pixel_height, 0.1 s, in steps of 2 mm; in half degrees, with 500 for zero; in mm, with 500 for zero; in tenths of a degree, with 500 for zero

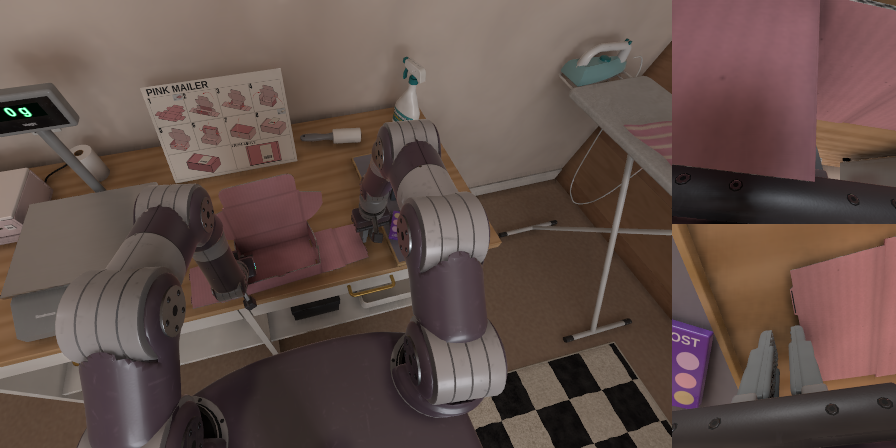R 98 833 498, 0 100 -1, -96 0 -29, 16. L -268 830 410, -19 76 62, -96 1 -29, 7. Base. Camera 1678, 0 84 54, 100 0 0

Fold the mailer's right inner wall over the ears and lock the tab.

R366234417500498500484 L239261422500500500495 B500500500
